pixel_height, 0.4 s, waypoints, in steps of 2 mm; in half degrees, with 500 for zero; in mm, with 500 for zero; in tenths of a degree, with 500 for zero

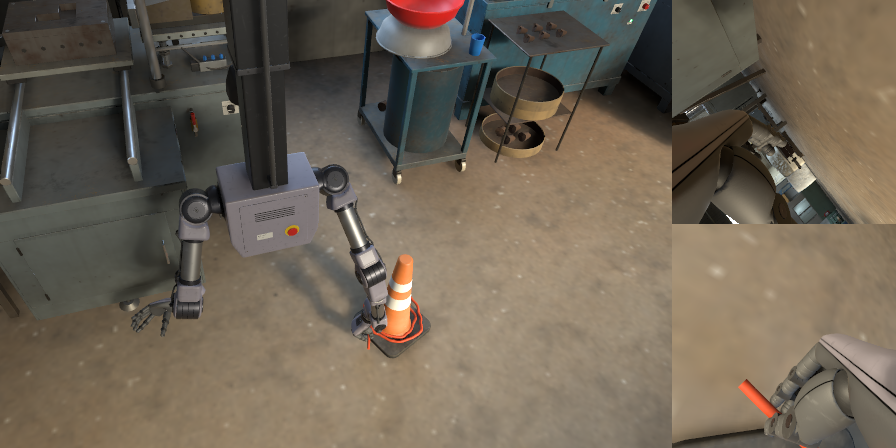R 211 1937 1176, 42 91 9, -90 42 -8, 9, tips 15 30 126, 21 55 127, 5 53 127, -11 49 122, -28 48 109. L -638 1746 1068, -27 15 -95, 94 -19 -29, 96, tips 15 12 123, 26 -105 124, 5 -106 125, -16 -106 122, -40 -102 103. Base. Camera 2003, 3 72 69, 100 -4 0

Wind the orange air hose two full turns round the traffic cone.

R373340031501484494491t502530489i499484494m500491495r500496498l500500500 L149330128 B500500500
